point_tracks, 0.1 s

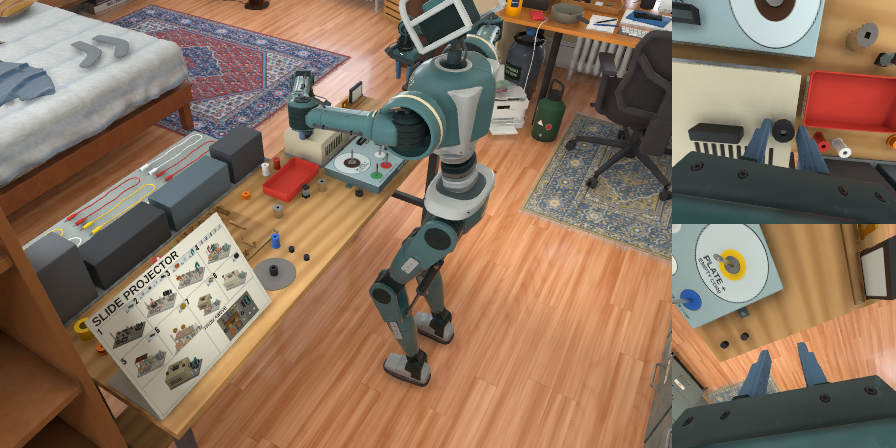R 267 -582 2227, 1 74 67, -75 -43 50, 38. L -104 -321 1988, 1 75 67, -63 53 -58, 35. Base. Camera 1201, -1 -75 -67
0: (404.5, 47.5, 2.146)
1: (408.3, 78.5, 2.212)
2: (396.5, 74.1, 2.241)
10: (303.8, 102.3, 1.908)
11: (300.4, 135.9, 1.972)
12: (310.6, 129.1, 2.004)
base: (0.000, 0.000, 0.000)

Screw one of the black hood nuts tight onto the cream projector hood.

0: (404.6, 47.5, 2.146)
1: (408.4, 78.5, 2.212)
2: (396.6, 74.1, 2.241)
10: (303.8, 102.4, 1.908)
11: (303.6, 136.7, 1.968)
12: (307.5, 128.3, 2.008)
